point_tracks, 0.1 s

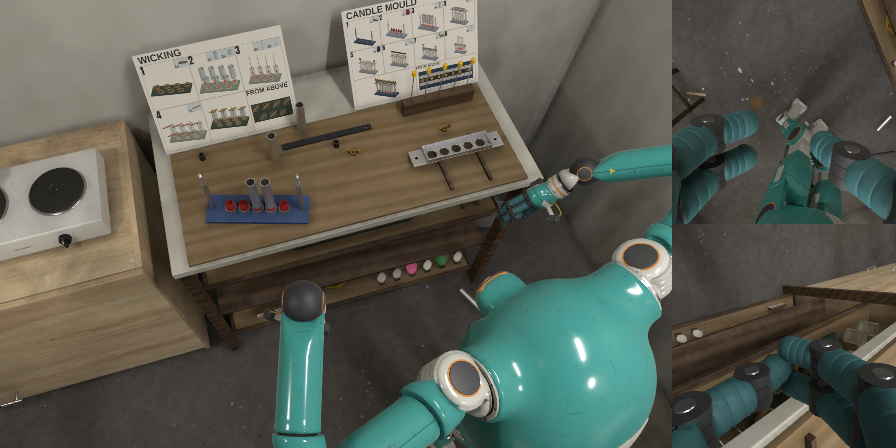R 452 -14 1431, -66 49 57, -71 -18 -68, 0, tips 0 -4 145, 12 5 146, -12 4 146. L -51 239 1087, 1 47 88, 30 -84 45, 31, tips 0 24 145, 12 -23 147, -12 -24 146. Base. Camera 2193, -2 -47 -88
0: (543.2, 194.2, 1.363)
1: (505.7, 218.4, 1.438)
2: (501.9, 217.0, 1.424)
3: (0.000, -0.004, 0.145)
4: (0.012, 0.005, 0.146)
5: (-0.012, 0.004, 0.146)
10: (306.4, 322.4, 0.981)
11: (313.8, 329.1, 1.098)
12: (305.7, 352.6, 1.075)
13: (0.000, 0.024, 0.145)
14: (0.012, -0.023, 0.147)
15: (-0.012, -0.024, 0.146)
base: (0.000, 0.000, 0.000)

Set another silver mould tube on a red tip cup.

0: (550.8, 198.5, 1.374)
1: (518.9, 224.7, 1.459)
2: (514.8, 225.0, 1.446)
3: (0.000, -0.003, 0.144)
4: (0.012, 0.003, 0.146)
5: (-0.012, 0.002, 0.145)
10: (306.3, 322.4, 0.982)
11: (313.7, 329.1, 1.099)
12: (305.7, 352.6, 1.076)
15: (-0.012, -0.024, 0.147)
